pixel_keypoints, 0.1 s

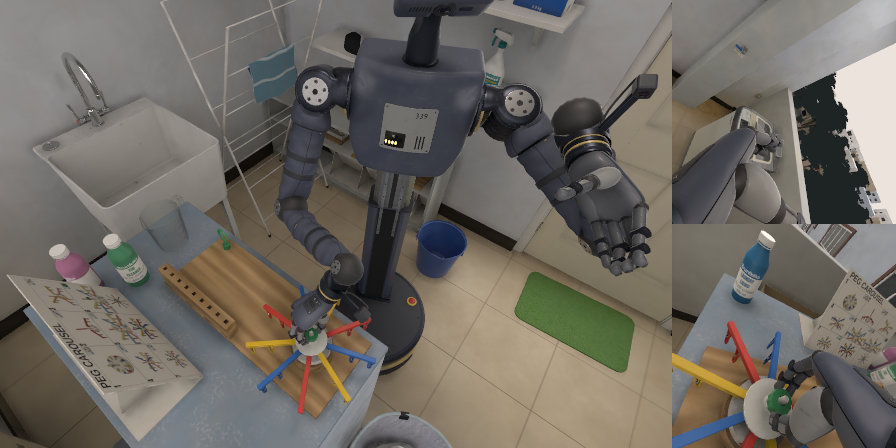R -61 275 915, -1 66 75, -88 36 -32, 24, tips 14 27 124, 25 66 125, 6 66 124, -10 43 56, -22 42 51. L 334 3 463, -68 52 -52, -67 -72 16, 96, tips 15 12 123, 21 -106 124, 4 -106 125, -13 -107 122, -28 -104 102. Base. Camera 1003, 2 -65 -76

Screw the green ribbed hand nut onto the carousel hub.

R473630503481661498469666507t507537484i497483494m499484493r500500500l501500501 L786439498724455498796554498 B500500500
